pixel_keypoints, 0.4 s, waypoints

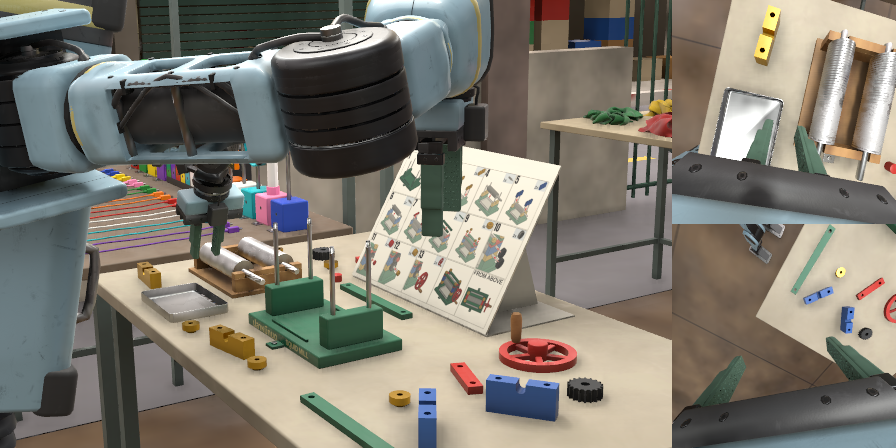R 112 -13 1038, 2 97 23, 27 -22 94, 110. L -240 46 1809, -15 85 51, 87 -13 48, 30. Base. Camera 544, -2 -97 -23

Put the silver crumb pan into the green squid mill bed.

R605310500 L374513509381592508356598508 B500500500
